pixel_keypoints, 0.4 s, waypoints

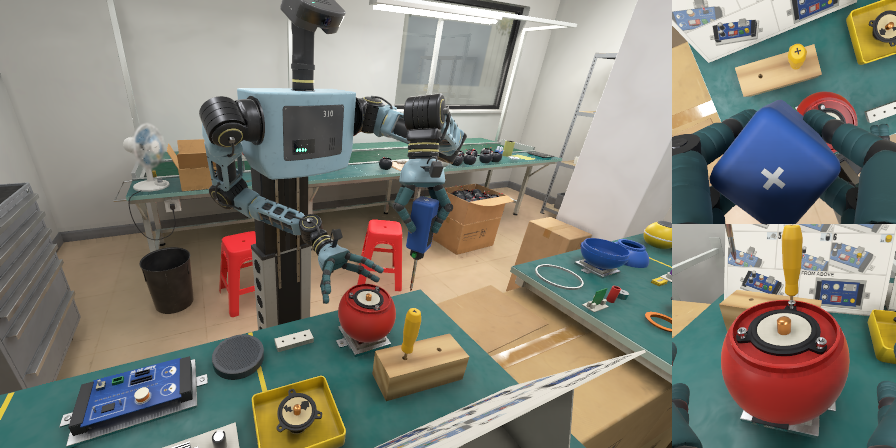R 47 155 810, 53 63 -56, -82 22 -53, 112, tips 19 -81 122, 19 83 121, -19 80 123, -19 -82 122. L 172 2 664, 0 99 16, -100 0 -4, 30, tips 19 21 129, 19 -25 131, -19 -16 129, -19 12 127. Base. Camera 614, 4 -90 -43

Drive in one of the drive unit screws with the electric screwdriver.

R500564485545602485504630483t500507504i500490505m500489506r500510505 L585412500574500501590500500t498478491i502536483m502527484r502477487 B500500500
